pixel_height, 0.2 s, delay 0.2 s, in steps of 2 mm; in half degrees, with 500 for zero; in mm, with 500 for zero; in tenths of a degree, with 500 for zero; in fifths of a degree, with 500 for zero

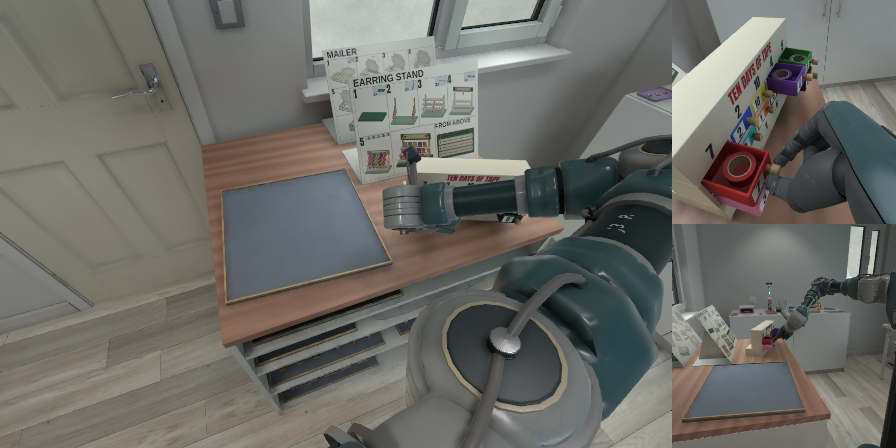R 227 503 496, 3 77 64, 100 0 -5, 2, tips 16 34 125, 16 57 126, 6 45 63, -10 43 56, -22 42 51. Base. Head -50 48. Camera 1421, 0 74 67, 100 0 0

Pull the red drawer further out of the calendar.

R431210459500500500512t499491499i499510499m500499505r500500503l501499501 B500500500
